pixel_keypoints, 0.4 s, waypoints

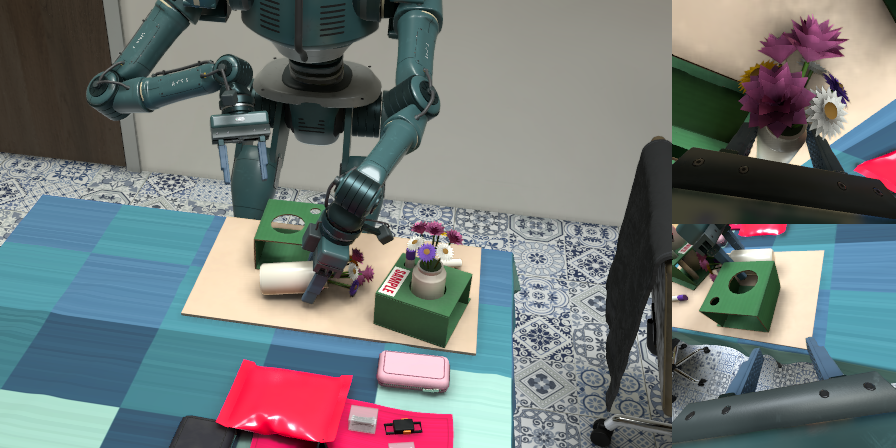R -174 -92 1617, 13 98 -14, -98 11 -18, 60. L -45 100 1449, -38 71 59, 0 64 -77, 61. Camera 962, 3 -81 -59

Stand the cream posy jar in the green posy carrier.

L500512500473604505474566496
